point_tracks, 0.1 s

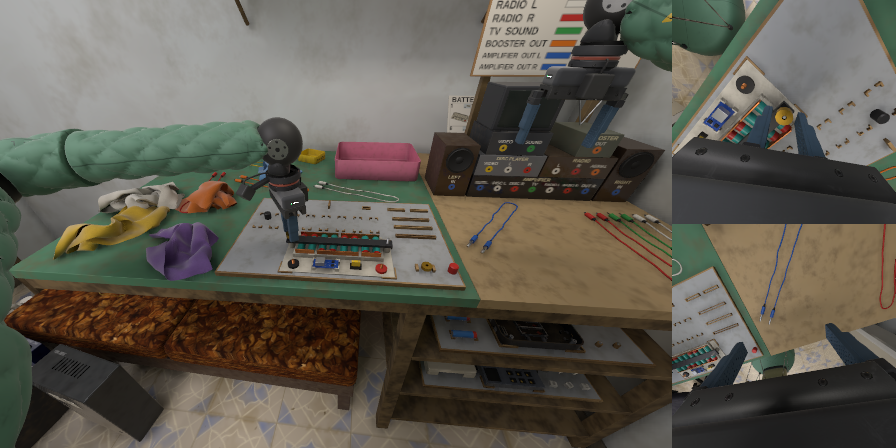R 437 -170 492, 0 82 57, 98 12 -17, 110. L -107 17 585, 0 82 57, -47 -51 73, 33. Base. Camera 1231, 0 -82 -57
0: (589.2, 66.8, 0.424)
1: (518.0, 136.1, 0.504)
2: (591.6, 139.8, 0.481)
10: (283.8, 184.3, 0.516)
11: (286.2, 224.7, 0.604)
12: (293.6, 236.4, 0.566)
base: (0.000, 0.000, 0.000)

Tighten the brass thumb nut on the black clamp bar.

0: (589.2, 66.8, 0.424)
1: (517.9, 136.1, 0.504)
2: (591.5, 139.9, 0.482)
10: (283.4, 184.2, 0.515)
11: (281.7, 226.3, 0.597)
12: (297.5, 234.3, 0.572)
